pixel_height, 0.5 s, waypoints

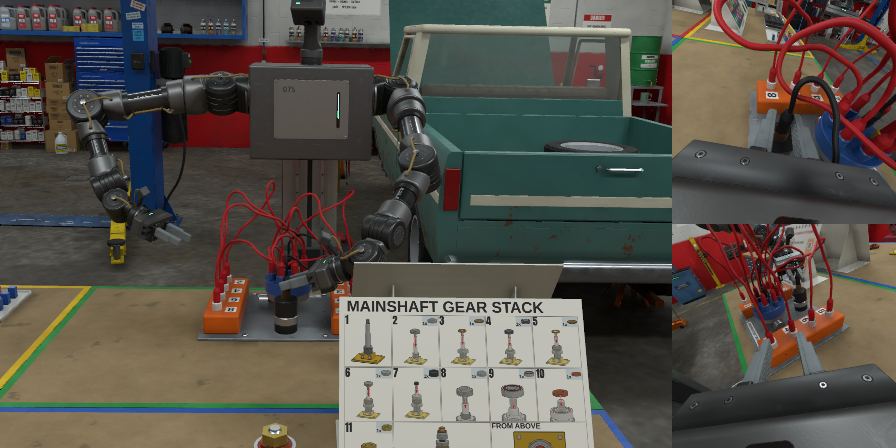R -394 522 1738, 88 32 -36, -38 0 -92, 34. L -105 568 1546, -91 37 20, 22 0 98, 22. Base. Camera 697, 1 26 96, 100 -2 0

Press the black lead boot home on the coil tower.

R180238176 L303282135500500500500 B500500500
